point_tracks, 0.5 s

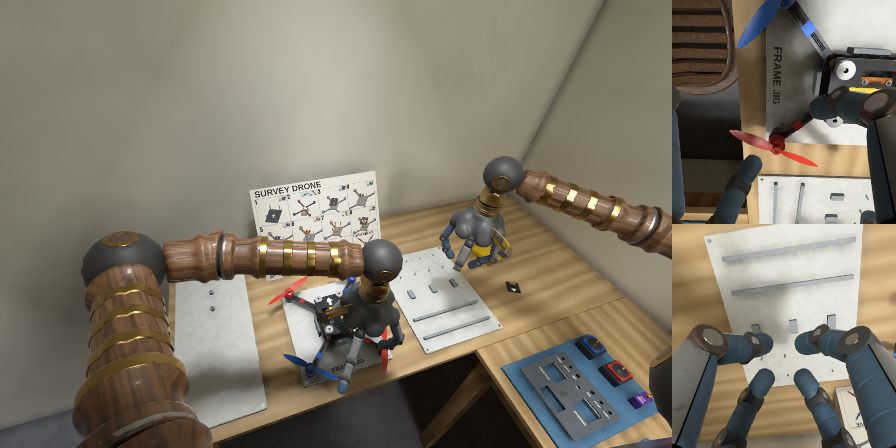R 355 97 904, -6 73 68, -83 -41 37, 38, tips 0 -29 179, 29 0 179, 0 29 179, -29 1 179. L 67 274 787, -5 73 68, -92 -30 25, 76, tips 0 47 178, 137 0 165, 0 -49 178, -145 0 158. Base. Camera 852, 6 -73 -68
0: (476.1, 226.7, 0.823)
1: (471.2, 262.3, 0.893)
2: (451.0, 253.0, 0.915)
3: (0.000, -0.029, 0.179)
4: (0.029, 0.000, 0.179)
5: (0.000, 0.029, 0.179)
6: (-0.029, 0.001, 0.179)
10: (368.4, 307.8, 0.705)
11: (344.1, 327.0, 0.799)
12: (381.0, 342.3, 0.775)
13: (0.000, 0.047, 0.178)
14: (0.137, 0.000, 0.165)
15: (0.000, -0.049, 0.178)
16: (-0.145, 0.000, 0.158)
base: (0.000, 0.000, 0.000)

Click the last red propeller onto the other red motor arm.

0: (476.1, 226.7, 0.823)
1: (471.3, 262.3, 0.893)
2: (450.9, 252.9, 0.915)
5: (-0.001, 0.030, 0.179)
6: (-0.029, 0.000, 0.179)
10: (318.7, 297.4, 0.636)
11: (284.6, 316.2, 0.734)
12: (351.7, 341.0, 0.700)
13: (0.000, 0.083, 0.179)
14: (0.141, 0.000, 0.162)
15: (0.000, -0.083, 0.179)
16: (-0.146, 0.000, 0.158)
